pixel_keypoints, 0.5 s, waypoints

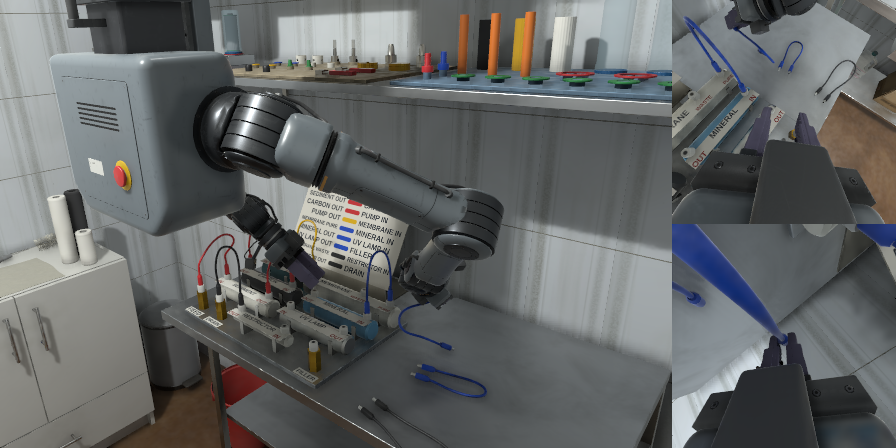R 269 184 1346, 43 34 84, -53 -66 54, 12. L -49 125 1236, 72 70 4, -28 34 -90, 36. Base. Camera 1615, -3 -94 -35

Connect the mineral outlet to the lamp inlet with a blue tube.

R576565455576601463576589458 L441525500 B500500500
